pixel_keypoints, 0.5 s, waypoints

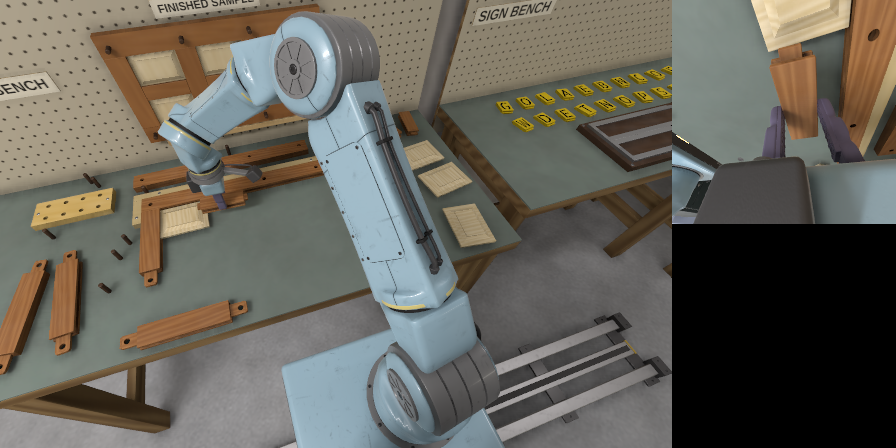R -258 -49 732, 0 59 81, -27 -78 57, 33. Base. Camera 635, 0 -59 -80

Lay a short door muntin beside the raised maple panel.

R325458461349519478349508453
